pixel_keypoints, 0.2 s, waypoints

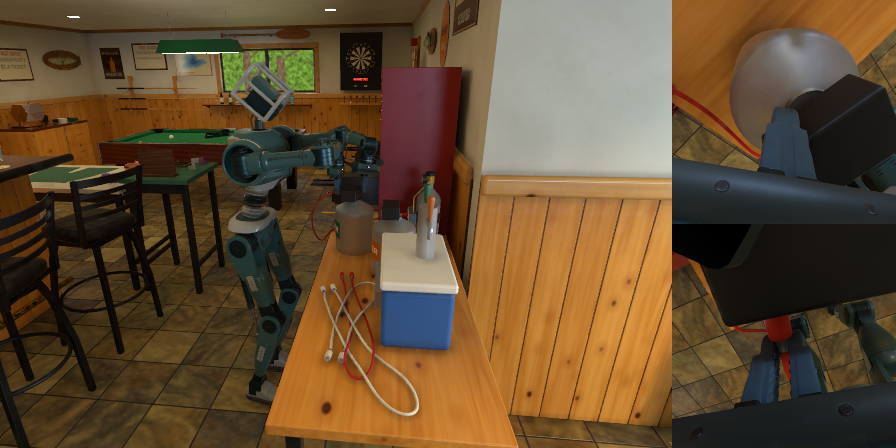R 7 -151 1910, 1 93 36, -27 35 -90, 10. L 123 -155 1867, -11 98 18, -88 -1 -48, 0. Base. Camera 1605, -1 -93 -36

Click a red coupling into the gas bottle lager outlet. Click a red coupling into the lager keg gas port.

R499412500500449497500451503 L530408499524448498530448501 B500500500
